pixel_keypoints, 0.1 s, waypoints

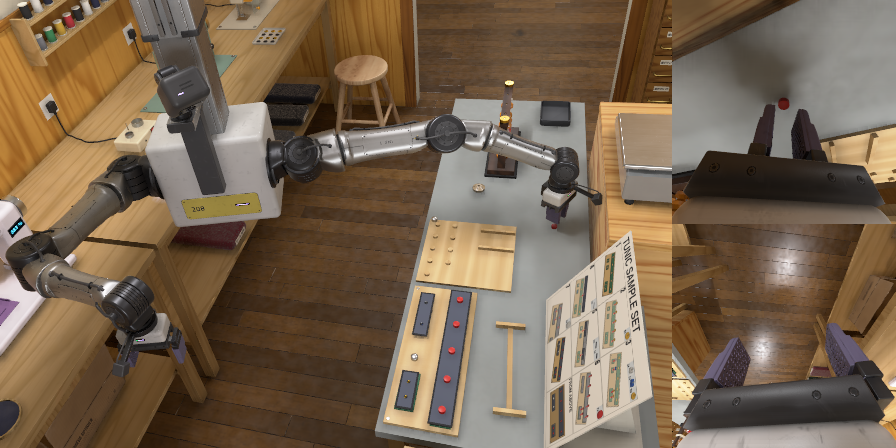R -377 275 1280, 12 74 66, -99 10 8, 94. L 620 -26 1712, 12 74 66, -71 53 -47, 24. Base. Camera 1243, -12 -74 -66

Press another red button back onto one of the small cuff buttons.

R302639500 L723438502713493502722481502 B500500500
